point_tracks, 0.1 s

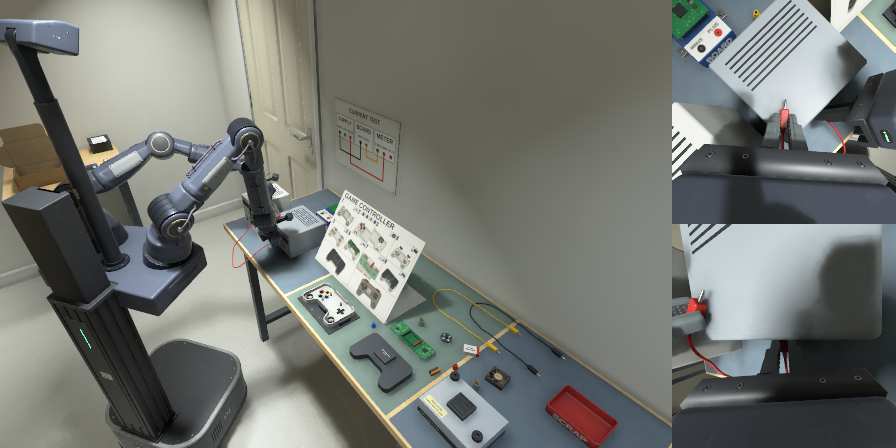R -247 68 1587, 4 41 91, 52 77 -37, 11. L -249 -43 1616, 43 80 41, -27 55 -79, 11. Base. Camera 980, -2 -83 -56
0: (268.4, 227.9, 1.478)
1: (272.3, 236.7, 1.593)
2: (275.8, 242.7, 1.582)
10: (259.8, 188.3, 1.567)
11: (273.2, 214.7, 1.604)
12: (276.1, 210.7, 1.629)
base: (0.000, 0.000, 0.000)

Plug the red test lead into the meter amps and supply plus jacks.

0: (268.8, 227.8, 1.479)
1: (273.7, 237.4, 1.592)
2: (275.9, 241.3, 1.585)
10: (260.3, 190.6, 1.573)
11: (273.9, 216.2, 1.614)
12: (275.8, 213.7, 1.630)
